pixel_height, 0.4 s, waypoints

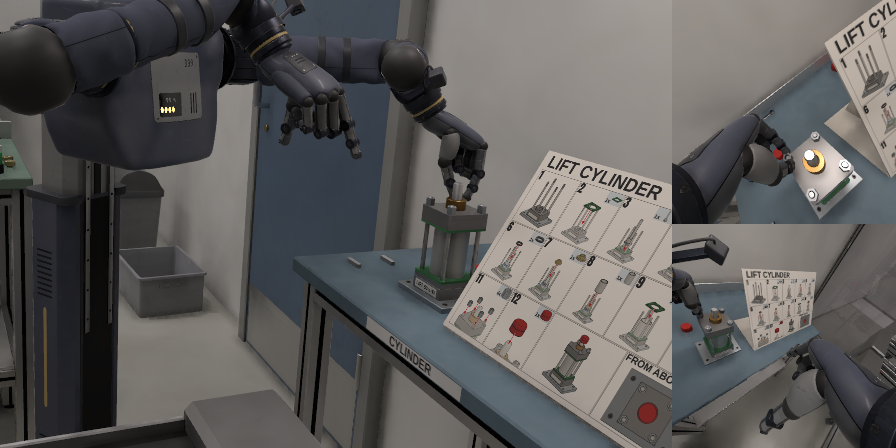R -7 173 1056, 14 97 22, 85 0 -53, 72, tips 15 -12 123, 15 106 124, 6 44 74, -10 40 66, -21 39 60. L 229 258 1221, 4 98 -21, -97 -1 -23, 1, tips 15 -35 124, 16 -57 125, 7 -44 64, -10 -42 57, -21 -41 52. Base. Camera 427, 2 26 97, 100 -9 0

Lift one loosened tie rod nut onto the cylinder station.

R319143254500500500499t500500500i500500500m500500501r500500500l500500501 L460190170501424499499t501484495i503517493m500499499r499499499l500499499 B500500500
